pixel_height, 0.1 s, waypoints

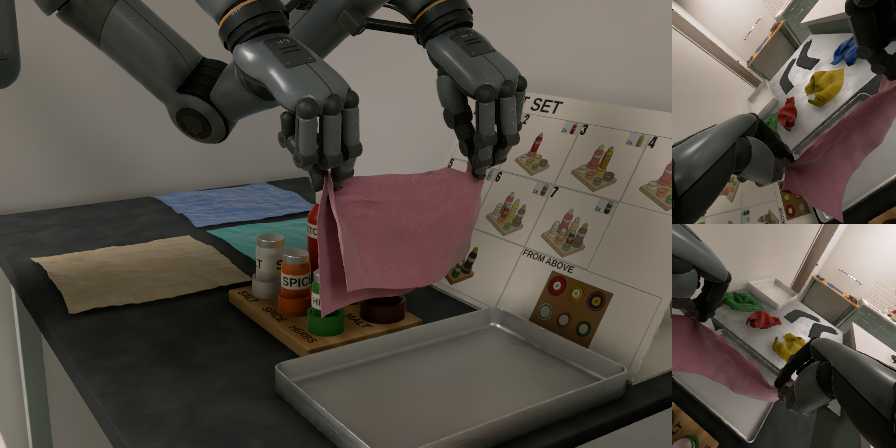R -9 161 705, 9 99 11, 64 3 -77, 0, tips 14 44 121, 24 53 123, 6 45 63, -14 43 56. L 150 163 797, 13 99 8, -54 0 84, 0, tips 17 -49 120, 24 -56 125, 6 -47 121, -14 -43 56. Base. Camera 390, 0 28 96, 100 -1 0

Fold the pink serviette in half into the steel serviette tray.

R329207198500496500501t506516492i498483491m500500500r500500500 L480187196500497500501t503485493i499516494m500503498r500500500 B500500499
